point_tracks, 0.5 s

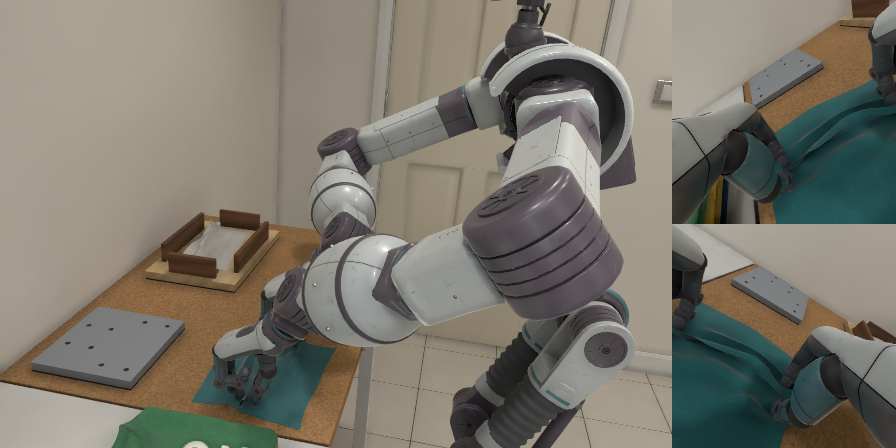R -106 230 1259, -6 95 31, -97 -13 20, 10, tips 21 37 154, 23 79 155, 9 54 93. L -158 297 1081, -4 91 41, 97 13 -20, 0, tips 22 -43 152, 25 -71 153, 9 -55 90. Base. Camera 697, 6 -93 -36
0: (285.4, 281.4, 1.222)
1: (290.0, 336.6, 1.256)
2: (276.2, 334.2, 1.262)
3: (0.021, 0.037, 0.154)
4: (0.023, 0.079, 0.155)
5: (0.009, 0.054, 0.093)
10: (243.2, 335.1, 1.033)
11: (250.1, 393.6, 1.079)
12: (239.4, 391.5, 1.083)
13: (0.022, -0.043, 0.152)
14: (0.025, -0.071, 0.153)
15: (0.009, -0.055, 0.090)
base: (0.000, 0.000, 0.000)

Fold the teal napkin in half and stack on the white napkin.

0: (284.3, 283.1, 1.224)
1: (287.0, 337.7, 1.259)
2: (277.7, 336.1, 1.263)
3: (0.021, 0.048, 0.154)
4: (0.025, 0.068, 0.156)
5: (0.009, 0.054, 0.092)
10: (243.0, 336.0, 1.033)
11: (250.0, 394.5, 1.080)
12: (239.3, 392.4, 1.084)
13: (0.022, -0.049, 0.151)
14: (0.025, -0.067, 0.152)
15: (0.009, -0.055, 0.082)
